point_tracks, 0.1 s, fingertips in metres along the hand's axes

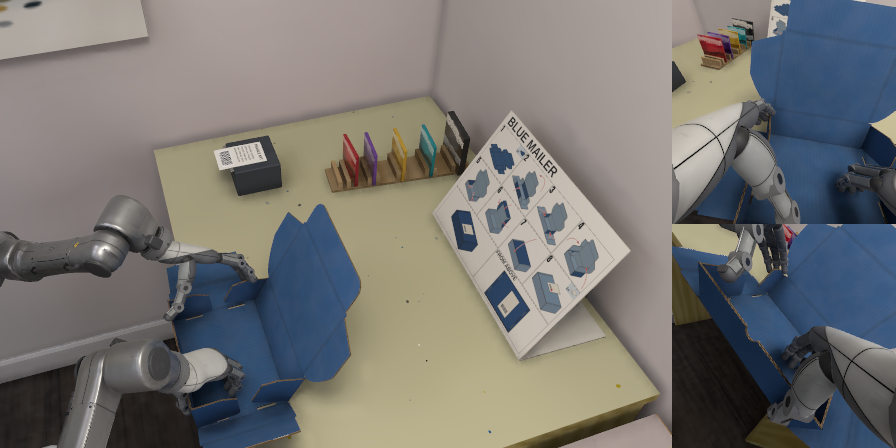R -233 305 1183, -5 73 68, 74 -43 52, 70, tips 12 8 134, 25 98 135, 6 90 135, -11 88 131. L -229 153 1249, 28 95 16, -73 32 -60, 104, tips 6 38 115, 25 -141 113, 6 -141 114, -11 -141 110. Base. Camera 1074, 1 -71 -71
0: (199.3, 352.7, 1.102)
1: (184.0, 406.9, 1.160)
2: (225.9, 378.6, 1.207)
3 thumb: (0.012, 0.008, 0.134)
4 index: (0.025, 0.098, 0.135)
5 middle: (0.006, 0.090, 0.135)
6 ring: (-0.011, 0.088, 0.131)
10: (194.2, 244.0, 1.230)
11: (186.0, 316.7, 1.212)
12: (240.8, 290.9, 1.287)
13 thumb: (0.006, 0.038, 0.115)
14 index: (0.025, -0.141, 0.113)
15 middle: (0.006, -0.141, 0.114)
16 ring: (-0.011, -0.141, 0.110)
base: (0.000, 0.000, 0.000)

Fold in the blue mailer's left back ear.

0: (201.1, 356.1, 1.110)
1: (183.8, 410.7, 1.165)
2: (224.7, 384.3, 1.213)
3 thumb: (0.011, 0.009, 0.134)
4 index: (0.025, 0.094, 0.136)
5 middle: (0.006, 0.092, 0.136)
10: (190.4, 246.2, 1.228)
11: (181.1, 319.0, 1.209)
12: (236.2, 293.9, 1.285)
13 thumb: (0.006, 0.039, 0.115)
14 index: (0.024, -0.140, 0.113)
15 middle: (0.007, -0.141, 0.114)
